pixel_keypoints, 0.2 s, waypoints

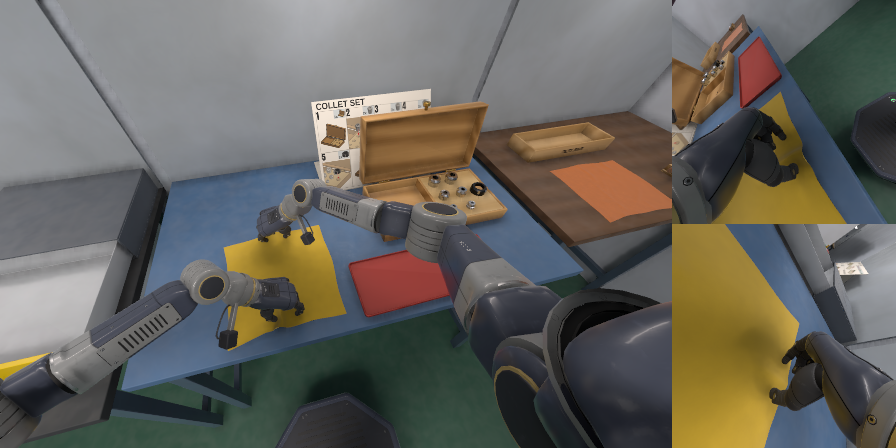R -185 42 789, -8 39 92, -97 20 -17, 27, tips 14 17 125, 15 76 126, 6 44 74, -10 40 66, -21 39 59. L -123 225 635, 0 65 76, -96 21 -17, 26, tips 14 -18 124, 15 -75 125, 6 -43 74, -10 -40 66, -21 -39 60. Base. Head -14 50. Camera 645, 0 -64 -76

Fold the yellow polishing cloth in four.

R434496506445518503434521507t501505500i501495500m500499500r500500500l500500500 L441603505441638505457633503t501495500i500505500m500500500r500500500l500500500 B500500500 E501500
